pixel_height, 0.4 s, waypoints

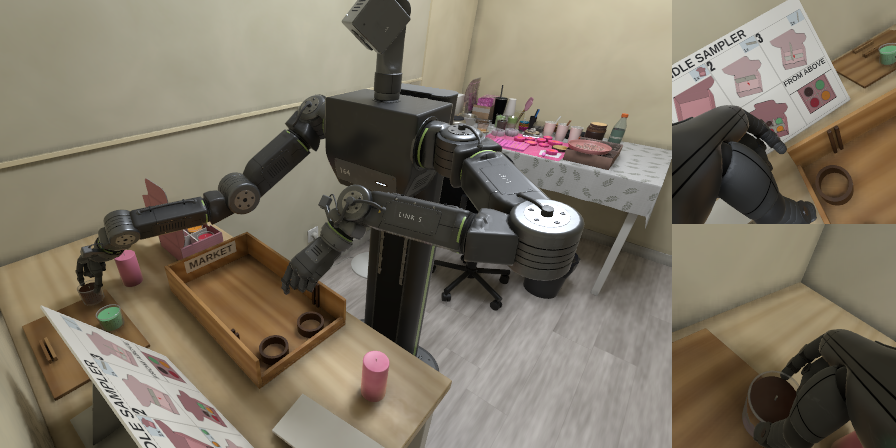R -624 615 720, -16 94 -31, -89 0 46, 30, tips 13 10 104, 13 68 105, 5 37 59, -8 34 53, -17 33 48. L -66 472 567, -22 95 21, 71 0 70, 34, tips 13 -7 104, 13 -71 105, 5 -36 62, -8 -34 55, -18 -33 50. Base. Camera 682, 1 51 86, 100 -1 0

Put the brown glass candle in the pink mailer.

R104267123473476504485t501517498i501484498m500500496r500500497l500500497 L299282211500500500499t500500500i500500500m500500499r500500500l500500499 B500500500
